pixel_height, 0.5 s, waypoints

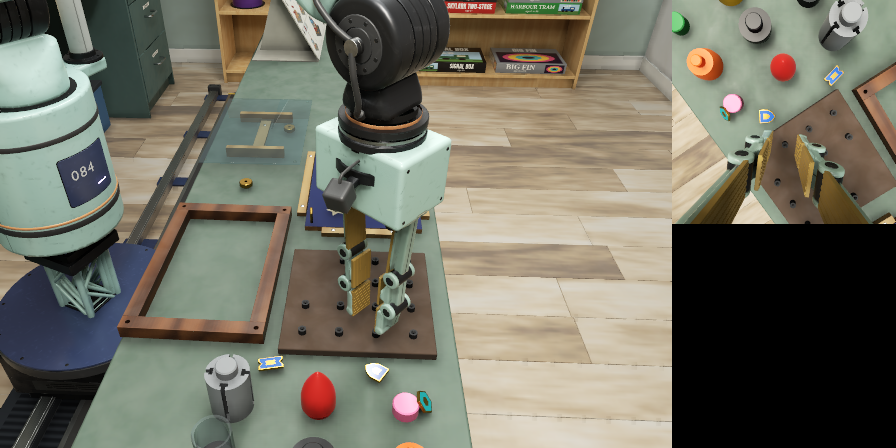R 46 505 512, 0 100 -1, -71 0 70, 35. Base. Camera 589, 0 60 80, 100 0 0

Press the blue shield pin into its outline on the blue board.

R372342066498481500500 B500500500
